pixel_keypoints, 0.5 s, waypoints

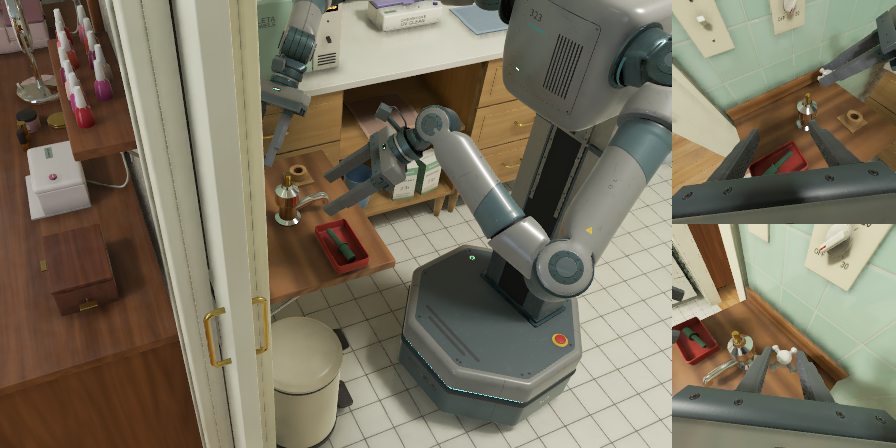R -173 -147 1392, -34 94 3, -90 -34 28, 46. L -10 -65 1290, -77 46 44, -1 -70 71, 90. Camera 1858, 5 -71 -70

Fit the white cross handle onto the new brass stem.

R465323445461410446437399442 L556414477507432479508488478
